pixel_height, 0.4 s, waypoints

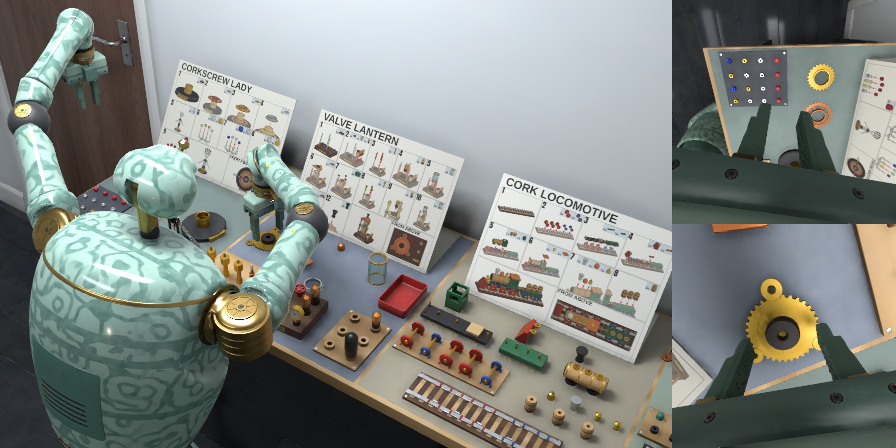R -149 1260 1626, 0 100 0, -75 0 -66, 64. L -621 1015 1844, -1 100 -1, 75 1 66, 28. Base. Camera 1299, 1 60 80, 100 -2 0

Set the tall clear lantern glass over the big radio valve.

R267235017500500500500 L088101284
